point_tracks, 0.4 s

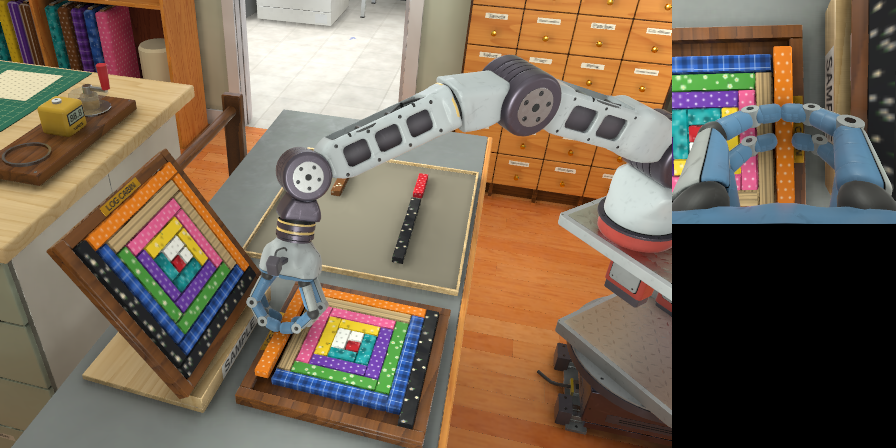R -86 167 1002, -14 97 19, -96 -18 22, 0, tips 18 -9 130, 18 4 130, -18 16 131, -18 -16 131. Base. Camera 758, 2 -82 -58
0: (291.0, 255.5, 0.979)
1: (287.1, 329.3, 1.000)
2: (275.3, 326.6, 1.005)
3: (0.018, -0.009, 0.130)
4: (0.018, 0.004, 0.130)
5: (-0.018, 0.016, 0.131)
6: (-0.018, -0.016, 0.131)
base: (0.000, 0.000, 0.000)

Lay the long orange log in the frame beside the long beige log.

0: (293.5, 259.1, 0.983)
1: (289.5, 332.6, 1.004)
2: (277.7, 329.8, 1.008)
3: (0.018, -0.008, 0.129)
4: (0.018, 0.002, 0.129)
5: (-0.018, 0.012, 0.129)
6: (-0.018, -0.012, 0.129)
